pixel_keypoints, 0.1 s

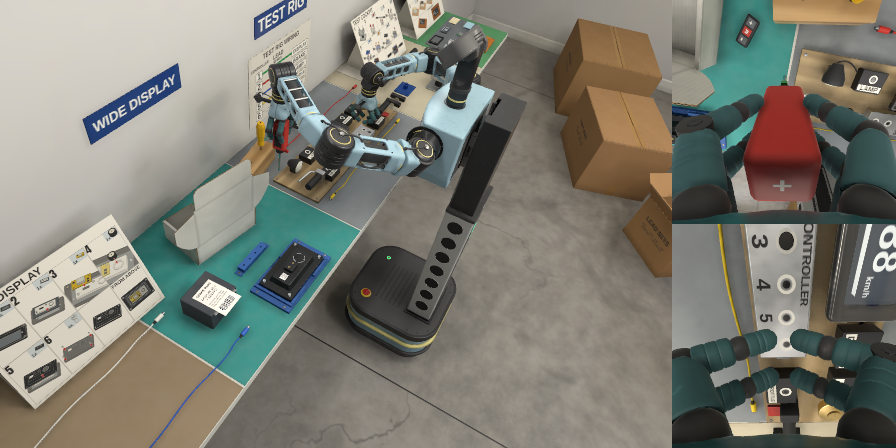R 109 -413 2005, -11 66 74, -86 -44 26, 9, tips 19 -13 109, 19 12 109, -19 13 109, -19 -12 109. L -184 -297 1627, -11 66 74, 35 -67 66, 32, tips 19 24 130, 19 -25 130, -19 -26 131, -19 26 131. Base. Camera 1299, 11 -66 -74

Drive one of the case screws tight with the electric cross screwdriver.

R531309500528348501524346499t500500500i500500500m500500500r500500500 L451330487452371485448381491t500475489i500539479m500541478r500459478 B500500500
